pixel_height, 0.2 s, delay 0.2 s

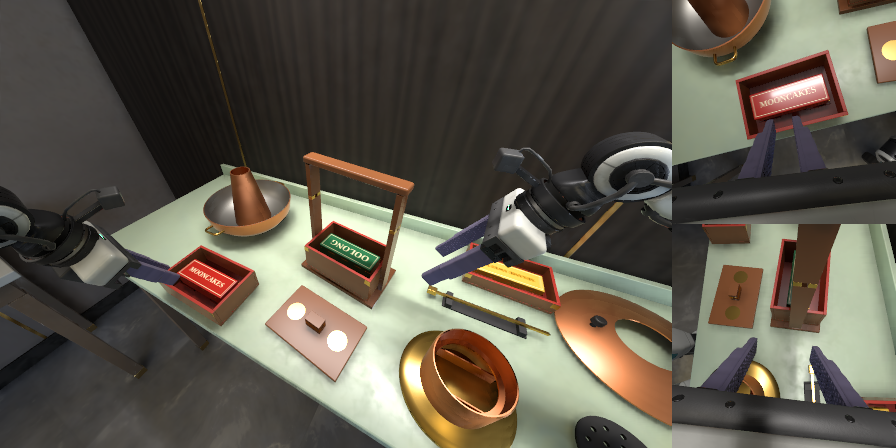R 195 331 279, -44 87 23, 57 8 82, 80. L -360 386 295, 11 91 40, 83 14 -54, 26. Base. Head -6 40. Camera 523, 0 64 76, 100 0 0

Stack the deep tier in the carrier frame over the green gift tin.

R472245197512500503500 L168275126492533507500 B500500500
